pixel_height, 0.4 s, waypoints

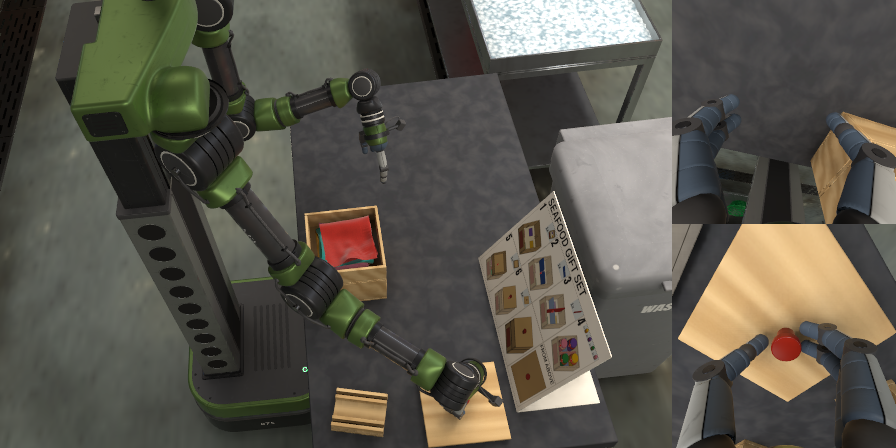R 189 1536 582, 0 100 0, -60 0 -80, 34, tips 0 -26 145, 12 25 147, -12 25 146. L 12 1429 1208, 0 100 0, 31 0 -95, 96, tips 0 57 145, 12 -56 147, -12 -56 147. Base. Camera 1566, -5 81 58, 100 7 0

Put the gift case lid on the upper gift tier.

R462399029500500500487t500507500i500492500m500494500 Lt500500501i500500500m500501500 B500500500
